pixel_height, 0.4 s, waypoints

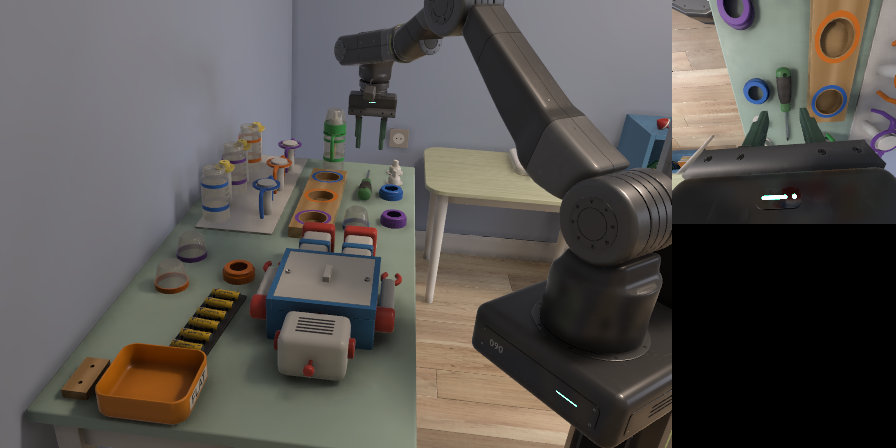R 101 453 1355, 0 100 0, -100 0 9, 44. Base. Camera 585, 2 45 89, 100 -4 0

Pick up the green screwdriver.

R365174060500502499500 B500500500
